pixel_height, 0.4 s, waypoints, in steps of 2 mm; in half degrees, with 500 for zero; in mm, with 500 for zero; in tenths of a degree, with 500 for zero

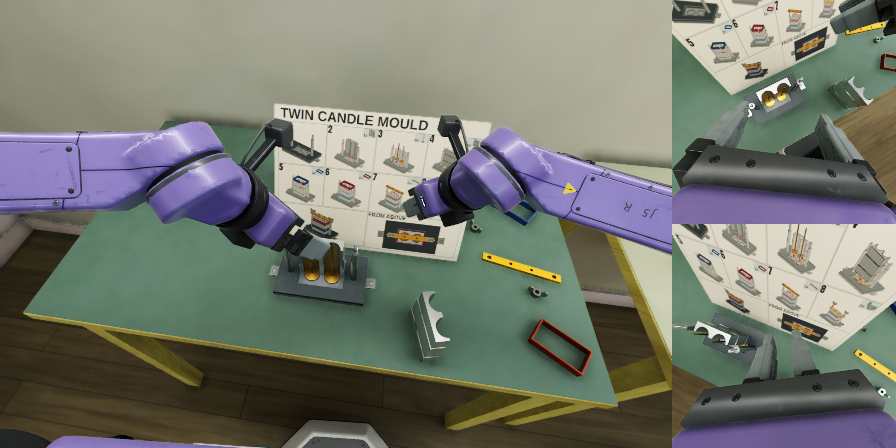R 143 436 364, -20 86 47, 92 0 39, 24. L -59 387 279, 34 87 35, 70 1 -71, 94. Base. Camera 1495, 0 80 60, 100 0 0

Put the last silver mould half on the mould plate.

R497186529502530501500 L390283517498553503500 B500500500
